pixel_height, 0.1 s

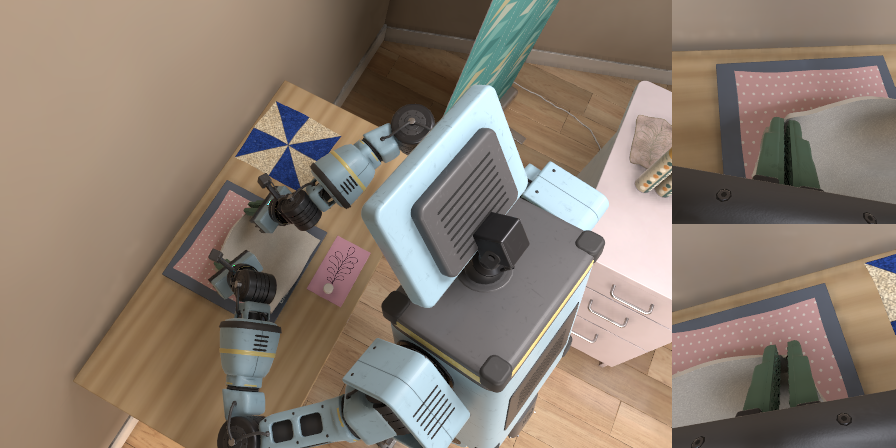R -89 1485 679, -59 74 34, 50 0 86, 9. L -153 1481 529, -44 74 50, 74 -2 67, 3. Base. Camera 1594, 8 91 40, 100 -8 0

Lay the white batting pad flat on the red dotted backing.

R240207081502500502496 L210261083502500502497 B500500500
